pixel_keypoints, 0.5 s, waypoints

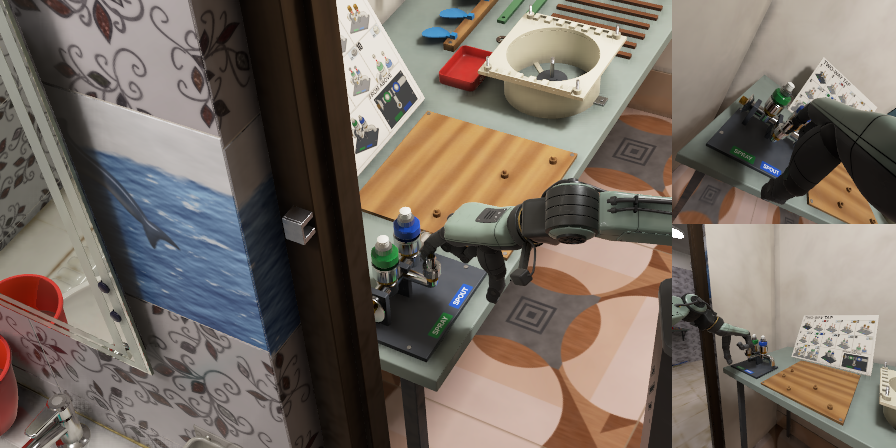R 194 78 1736, -7 62 78, -81 -50 32, 68, tips 19 -1 149, 19 118 149, 8 53 89, -13 48 80. Camera 1347, -10 -72 -68

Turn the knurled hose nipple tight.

R645528484653620486608578485t500500500i500494501m500500500r500500500
